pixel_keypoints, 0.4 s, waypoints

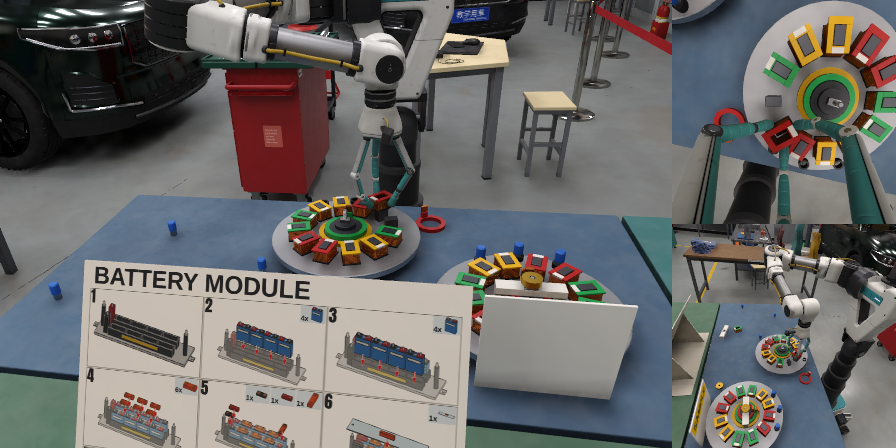R 91 -50 1084, 3 87 49, -91 -18 38, 35, tips 0 -25 199, 20 11 199, -21 12 199. Base. Camera 573, -4 -87 -49

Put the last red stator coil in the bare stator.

R543404515551485517534480511t500504500i497498500m504495499 B500500500
